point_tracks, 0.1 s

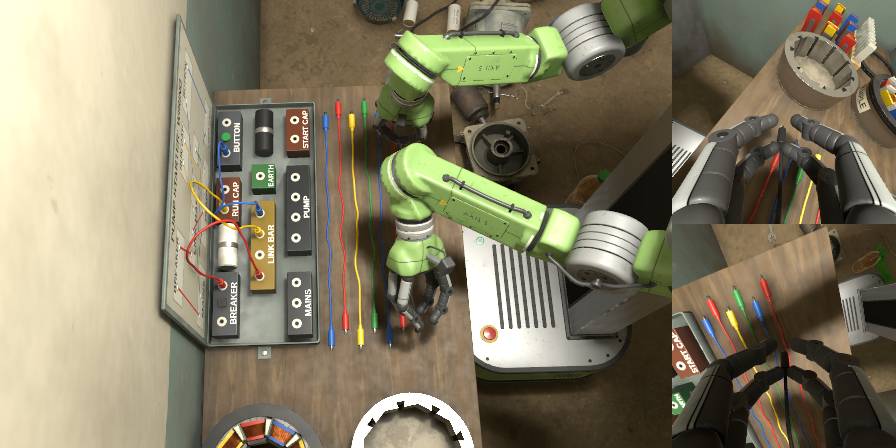R 117 -175 1303, -1 26 96, 97 25 -6, 13, tips 18 -14 147, 18 14 147, -18 11 147, -18 -7 146. L 141 152 1193, 10 91 40, -88 27 -40, 13, tips 18 14 147, 18 -14 147, -18 -13 147, -18 5 146. Base. Camera 1274, -2 -33 -94
0: (405.8, 99.2, 1.187)
1: (390.2, 125.3, 1.304)
2: (407.5, 129.7, 1.302)
3: (0.018, -0.014, 0.147)
4: (0.018, 0.014, 0.147)
5: (-0.018, 0.011, 0.147)
6: (-0.018, -0.007, 0.146)
10: (415.2, 249.3, 1.145)
11: (411.0, 316.8, 1.186)
12: (427.2, 310.5, 1.200)
13: (0.018, 0.014, 0.147)
14: (0.018, -0.014, 0.147)
15: (-0.018, -0.013, 0.147)
16: (-0.018, 0.005, 0.146)
base: (0.000, 0.000, 0.000)

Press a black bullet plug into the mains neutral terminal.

0: (398.6, 107.9, 1.166)
1: (381.7, 135.6, 1.282)
2: (397.9, 143.7, 1.278)
5: (-0.022, 0.003, 0.144)
6: (-0.019, 0.000, 0.142)
10: (406.4, 252.2, 1.118)
11: (403.0, 315.5, 1.175)
12: (417.0, 305.9, 1.191)
15: (-0.025, -0.005, 0.144)
16: (-0.017, -0.001, 0.143)
